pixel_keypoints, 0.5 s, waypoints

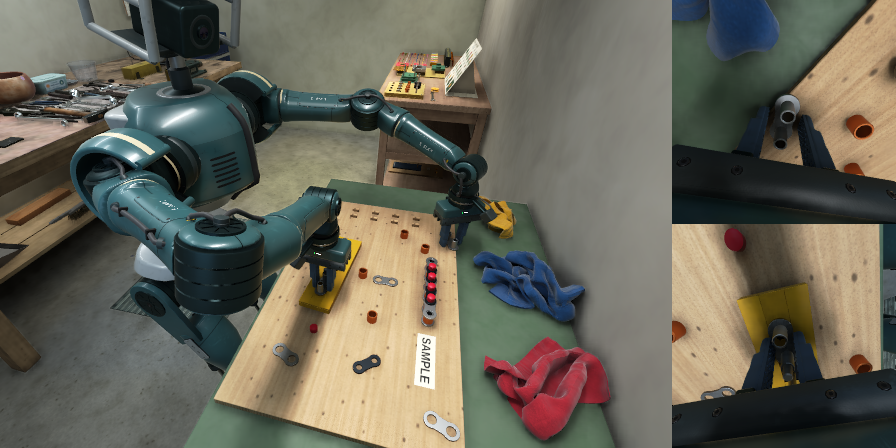R -28 130 753, 0 80 60, -94 -20 27, 23. L 305 44 903, -1 81 59, -97 14 -20, 35. Base. Camera 1444, 1 -81 -59

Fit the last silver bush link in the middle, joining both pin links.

R485525501498592498474582503 L623467501610524504616523497 B500500500
